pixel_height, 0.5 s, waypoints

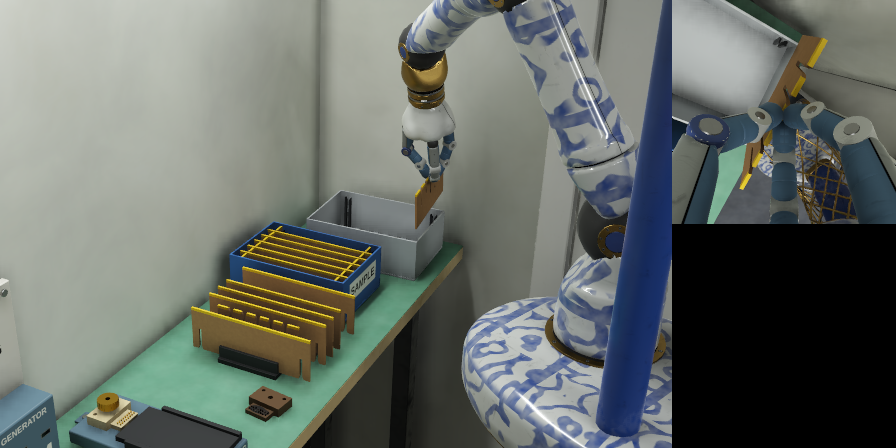R 176 631 1538, 14 95 26, 89 -1 -45, 1, tips 0 -10 147, 7 4 146, -6 4 146. Base. Camera 808, 1 43 90, 100 -2 0

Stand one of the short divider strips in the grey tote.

R425189142499500501499t500509495i494492495m505493496 B501500500
